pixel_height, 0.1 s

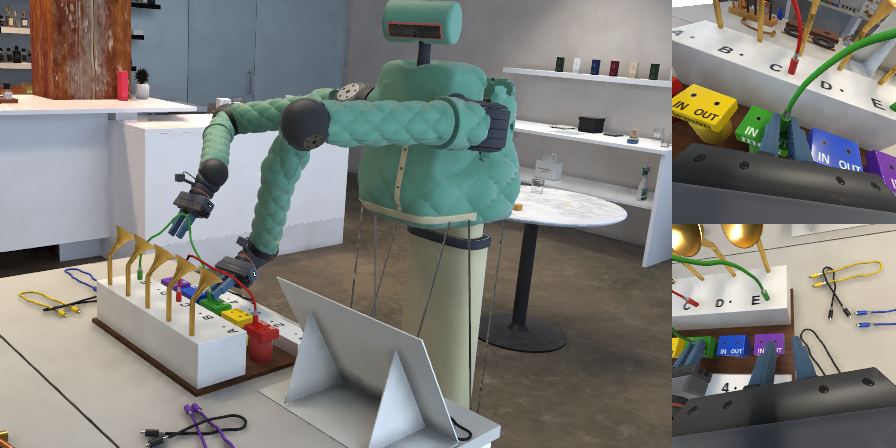R -419 562 2008, -40 76 -51, -79 -1 61, 23. L -282 667 1813, -55 43 -71, -79 -1 61, 12. Base. Camera 780, 2 25 97, 100 -6 0

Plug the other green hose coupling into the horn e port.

R176232217500500500500 L212292114500500500488 B500500500
